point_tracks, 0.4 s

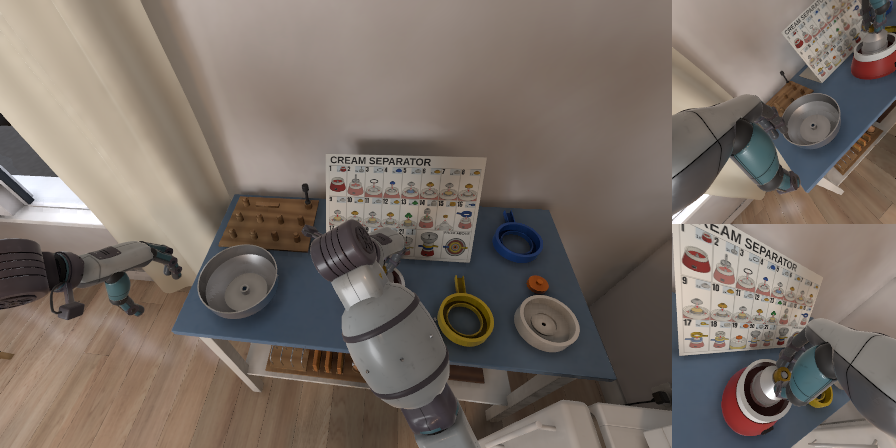R 102 105 753, 9 62 78, 73 -57 37, 22, tips 21 36 153, 34 78 154, 9 79 154. L -386 138 687, 6 64 76, -42 71 -57, 76, tips 21 -9 153, 34 -106 154, 9 -106 154. Base. Camera 810, -6 -65 -76
0: (379.9, 237.7, 0.660)
1: (372.5, 273.6, 0.745)
2: (385.0, 262.3, 0.761)
3: (0.021, 0.036, 0.153)
4: (0.034, 0.078, 0.154)
5: (0.009, 0.079, 0.154)
10: (121.9, 256.1, 0.595)
11: (136.1, 307.3, 0.660)
12: (169.5, 270.1, 0.714)
13: (0.021, -0.009, 0.153)
14: (0.034, -0.106, 0.154)
15: (0.009, -0.106, 0.154)
base: (0.000, 0.000, 0.000)

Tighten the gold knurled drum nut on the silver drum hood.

0: (379.7, 237.6, 0.660)
1: (372.6, 273.9, 0.744)
2: (384.7, 261.9, 0.761)
3: (0.021, 0.035, 0.153)
4: (0.034, 0.080, 0.155)
10: (121.8, 256.1, 0.595)
11: (135.8, 307.5, 0.660)
12: (169.6, 269.9, 0.715)
